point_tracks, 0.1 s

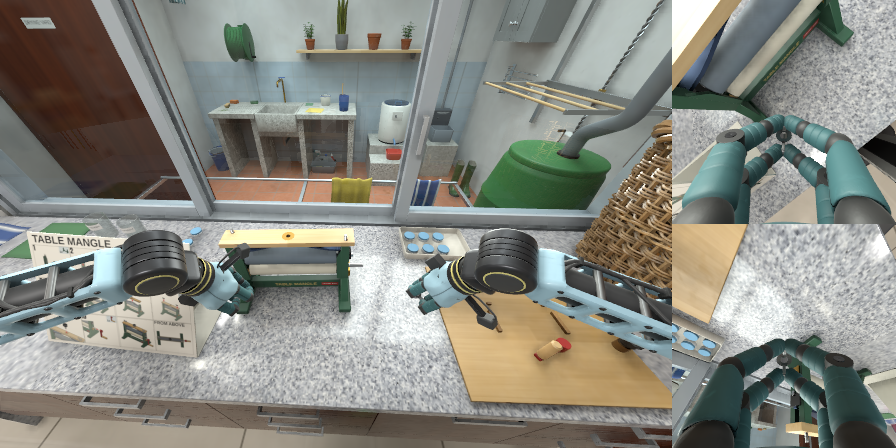R 187 153 495, -20 47 86, -79 44 -42, 0, tips 19 -5 130, 19 7 130, -19 6 130, -19 -6 130. L -211 153 494, 14 46 88, 69 59 -42, 0, tips 18 7 129, 19 -6 130, -19 -7 131, -19 5 131. Base. Camera 632, 0 -76 -65
0: (455.6, 278.7, 0.391)
1: (422.4, 289.8, 0.499)
2: (416.6, 295.0, 0.490)
3: (0.019, -0.005, 0.130)
4: (0.019, 0.007, 0.130)
5: (-0.019, 0.006, 0.130)
6: (-0.019, -0.006, 0.130)
10: (203.8, 279.7, 0.389)
11: (241.6, 295.9, 0.490)
12: (237.0, 289.3, 0.498)
13: (0.018, 0.007, 0.129)
14: (0.019, -0.006, 0.130)
15: (-0.019, -0.007, 0.131)
16: (-0.019, 0.005, 0.131)
base: (0.000, 0.000, 0.000)

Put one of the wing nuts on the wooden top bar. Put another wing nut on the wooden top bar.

0: (434.7, 268.5, 0.386)
1: (406.8, 284.4, 0.491)
2: (402.1, 291.2, 0.481)
3: (0.019, 0.022, 0.112)
4: (0.019, -0.035, 0.089)
5: (-0.019, -0.035, 0.091)
6: (-0.019, 0.035, 0.092)
10: (200.9, 261.1, 0.387)
11: (238.5, 283.5, 0.486)
12: (232.5, 278.6, 0.493)
13: (0.018, -0.019, 0.112)
14: (0.019, 0.036, 0.090)
15: (-0.019, 0.036, 0.091)
16: (-0.019, -0.036, 0.091)
